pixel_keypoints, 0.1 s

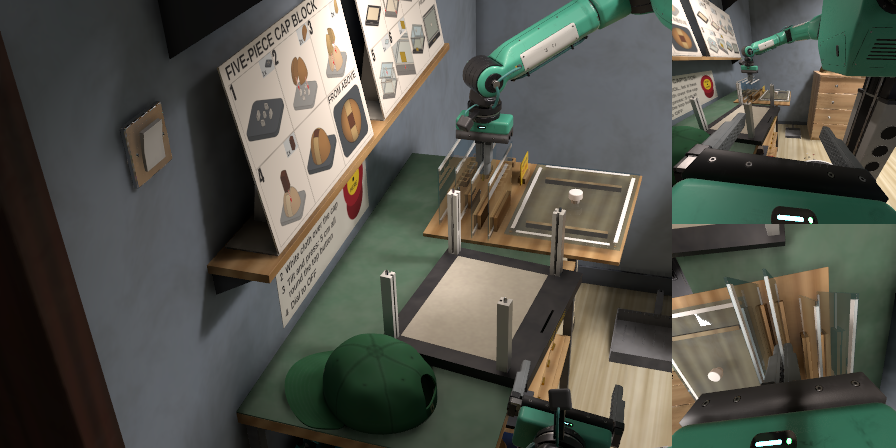R 317 -121 1843, 8 85 52, -92 -14 38, 3. L 310 211 1137, 33 -47 82, 94 23 -24, 110. Base. Camera 1810, -9 -85 -52

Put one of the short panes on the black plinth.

R646326495649405496642403495 L721828500
